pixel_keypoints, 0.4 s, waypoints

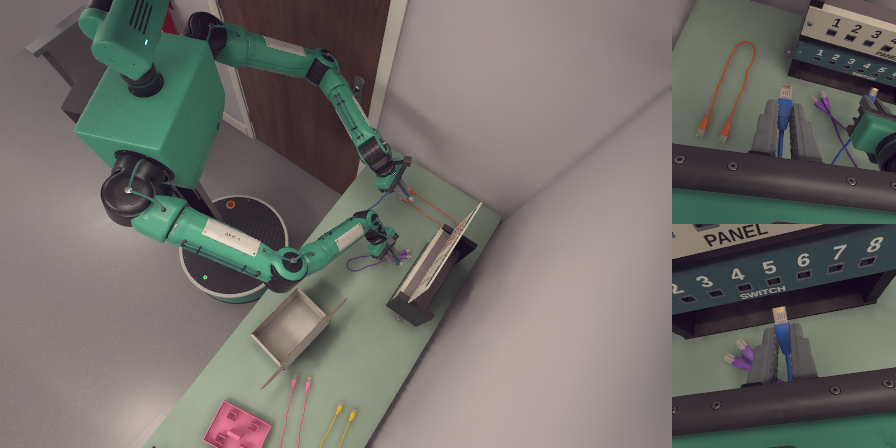R 215 130 1354, 57 67 49, -60 74 -31, 13. L 234 -102 1292, 58 59 56, -50 80 -32, 12. Base. Camera 1396, 4 -36 -93

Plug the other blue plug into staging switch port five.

R548525483563551494560558496 L550419500566458502568451499 B500500500
